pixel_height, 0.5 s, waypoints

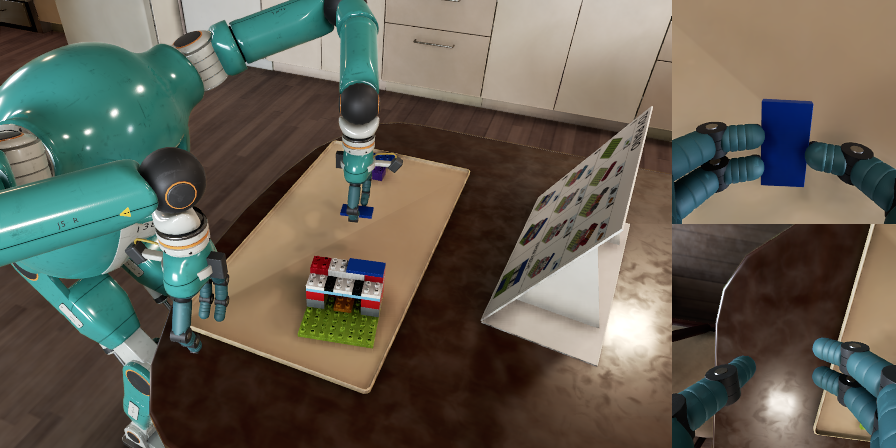R -181 568 501, 0 100 -1, 20 1 98, 41, tips 0 -29 145, 12 29 147, -12 29 147. L 42 662 888, 0 100 1, -19 1 -98, 25, tips 0 22 130, 12 -20 130, -12 -20 130. Base. Camera 722, 0 62 79, 100 0 0

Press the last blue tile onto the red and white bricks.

R202325154500500500501t500500500i500500500m500500500 L337237091499501500496t500499500i500502499m500502499 B500500500
